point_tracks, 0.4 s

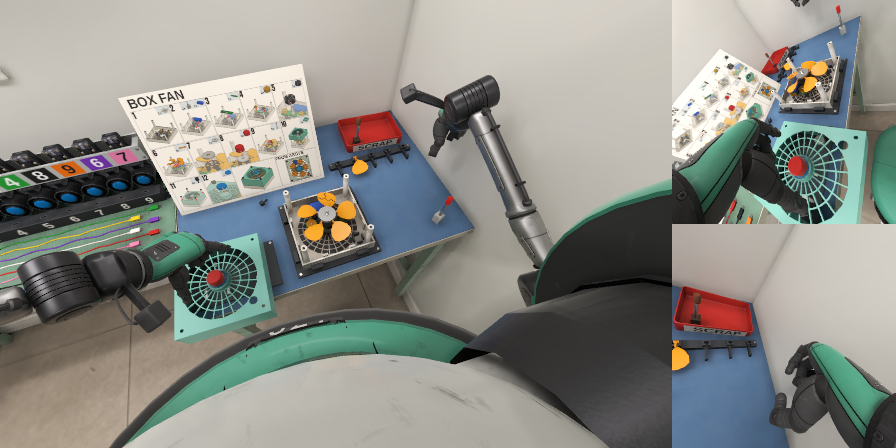R 243 -193 639, -1 49 87, 38 -80 46, 18, tips 17 24 106, 17 70 108, 6 44 74, -10 40 66, -21 39 59. L -251 93 505, 0 50 87, -44 78 -45, 71, tips 15 11 123, 15 -106 124, 6 -44 77, -10 -40 66, -22 -39 60. Base. Head -15 59. Camera 1421, 1 -50 -86
0: (452.9, 100.8, 0.535)
1: (431.8, 149.8, 0.631)
2: (434.9, 139.7, 0.648)
3: (0.017, 0.024, 0.106)
4: (0.017, 0.070, 0.108)
5: (0.006, 0.044, 0.074)
6: (-0.010, 0.040, 0.066)
7: (-0.021, 0.039, 0.059)
10: (172.9, 244.3, 0.401)
11: (190.3, 291.7, 0.484)
12: (221.4, 251.5, 0.525)
13: (0.015, 0.011, 0.123)
14: (0.015, -0.106, 0.124)
15: (0.006, -0.044, 0.077)
16: (-0.010, -0.040, 0.066)
17: (-0.022, -0.039, 0.060)
base: (0.000, 0.000, 0.000)
head: (-0.262, 1.025)

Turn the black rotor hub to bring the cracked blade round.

0: (453.0, 100.8, 0.535)
1: (431.8, 149.9, 0.631)
2: (435.0, 139.6, 0.648)
3: (0.017, 0.024, 0.107)
4: (0.017, 0.069, 0.108)
10: (186.1, 235.9, 0.409)
11: (205.7, 281.2, 0.495)
12: (226.3, 248.2, 0.530)
13: (0.015, -0.003, 0.124)
14: (0.015, -0.095, 0.126)
15: (0.006, -0.043, 0.074)
17: (-0.021, -0.039, 0.060)
